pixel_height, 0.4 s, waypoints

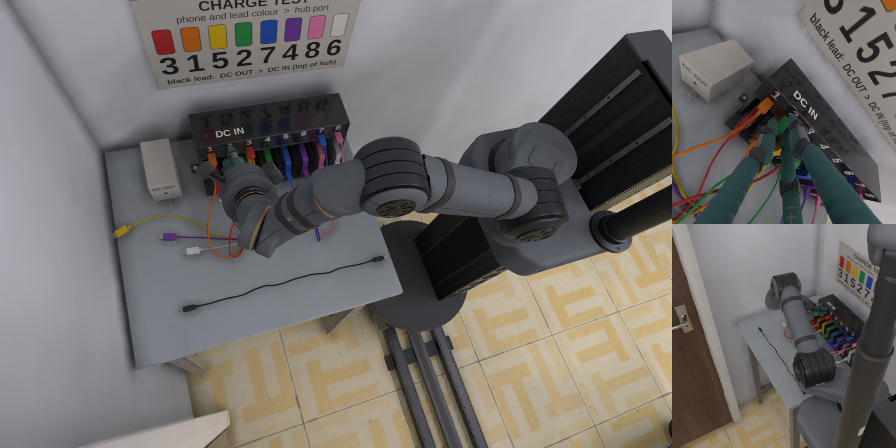R -83 824 485, -26 58 77, -18 -81 56, 19. Base. Camera 960, 16 91 39, 99 -17 0

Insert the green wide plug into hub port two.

R231152136501500500481 B500500500
